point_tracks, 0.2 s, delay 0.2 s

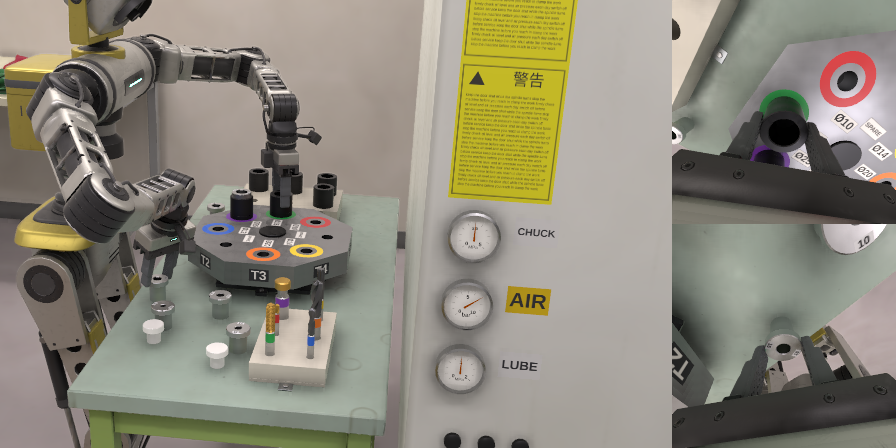R -355 103 1685, -27 81 52, -64 25 -72, 43. L -125 -60 1934, -4 93 36, 34 35 -87, 51. Base. Camera 767, 5 -93 -36
0: (166.2, 225.9, 1.622)
1: (168.5, 270.3, 1.707)
2: (143.3, 279.5, 1.662)
10: (281.1, 145.7, 1.891)
11: (284.4, 201.8, 1.903)
12: (275.6, 191.7, 1.965)
base: (0.000, 0.000, 0.000)

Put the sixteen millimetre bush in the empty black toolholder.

0: (168.0, 209.8, 1.615)
1: (168.4, 256.0, 1.696)
2: (147.2, 263.4, 1.658)
10: (281.1, 144.9, 1.890)
11: (285.3, 201.9, 1.896)
12: (274.8, 190.0, 1.969)
